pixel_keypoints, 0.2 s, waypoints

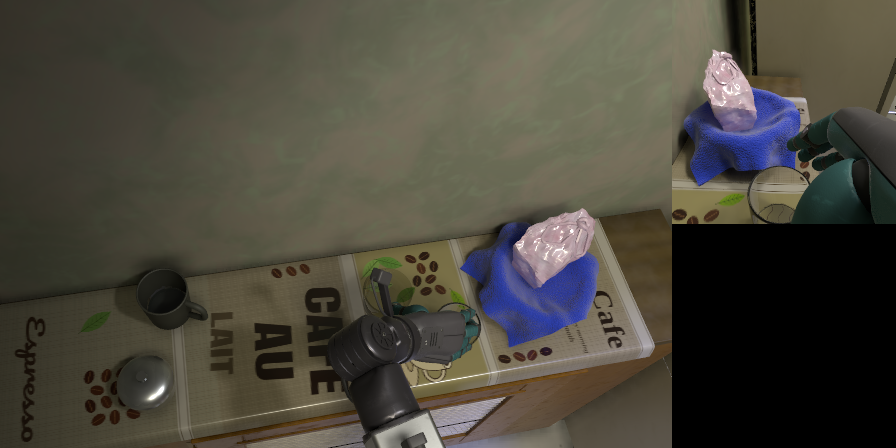R 153 138 1002, 4 -9 100, 99 12 -3, 93, tips 15 -12 121, 21 106 118, 4 108 122, -13 108 119, -28 104 97. Camera 1982, 6 -49 -87

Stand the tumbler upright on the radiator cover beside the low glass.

R636646488582631487654635493t500499500i500500500m500500500r500500500l500499500
